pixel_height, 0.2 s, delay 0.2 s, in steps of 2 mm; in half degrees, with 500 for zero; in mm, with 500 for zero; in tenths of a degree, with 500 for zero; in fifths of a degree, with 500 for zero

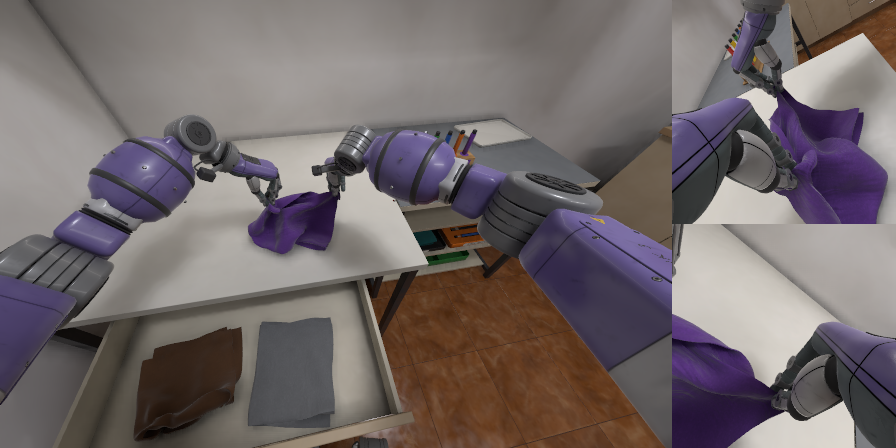R -6 422 501, -2 100 4, -27 -4 96, 0, tips 15 40 124, 22 50 126, 3 50 125, -13 47 122. L -174 403 437, 0 100 -1, -88 0 -48, 0, tips 14 -36 126, 21 -50 126, 4 -52 127, -13 -47 122. Base. Head 0 49. Camera 1330, 0 75 66, 100 0 0

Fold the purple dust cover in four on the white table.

R337189454t507544472i495472484m502487492r500500500 L269199464500500500499t502489497i499506498m500504498r500500500 B500500500
